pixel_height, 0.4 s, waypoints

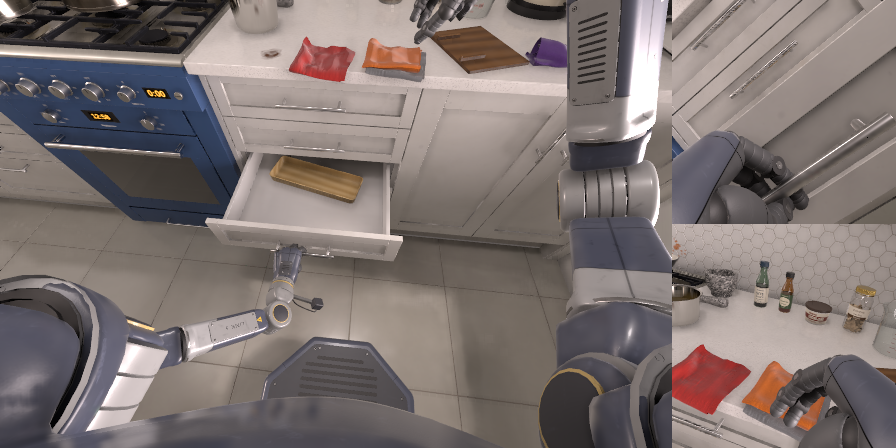R 142 179 507, -47 85 23, 10 -20 97, 30, tips 15 25 125, 24 70 126, 7 69 126, -10 41 66, -21 39 60. L -117 740 358, 6 78 62, -7 63 -78, 0, tips 17 -55 119, 28 -51 124, 5 -42 119, -10 -43 56, -22 -42 51. Base. Head 6 57. Camera 757, 0 84 54, 100 0 0

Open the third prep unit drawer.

R421024578500500500501t500500500i500500500m500500500r500500500l500500500 L299254018500501500500t504476484i491515492m500505497r499500500l501501500 B472500500
